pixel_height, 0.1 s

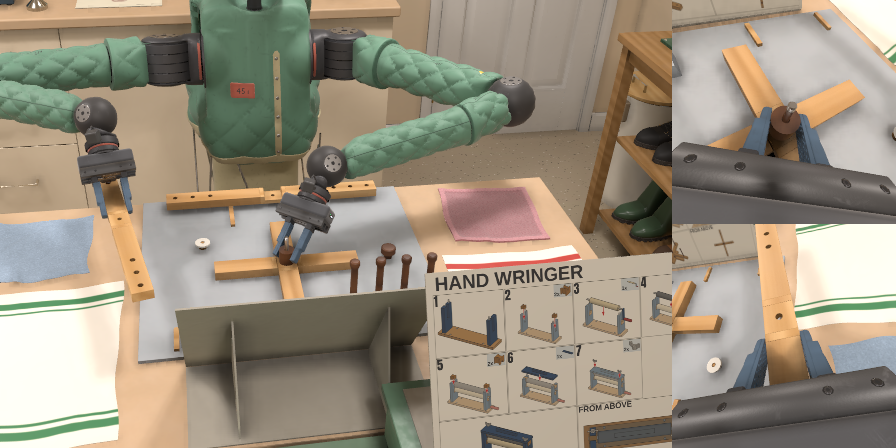R -423 935 1400, 29 63 -72, -93 1 -37, 40. L -73 1013 1365, -38 62 -69, -87 0 48, 31. Base. Camera 1060, 2 56 83, 100 -3 0

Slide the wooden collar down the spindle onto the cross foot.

R115208125500500500490 L286253047500500500515 B500500500
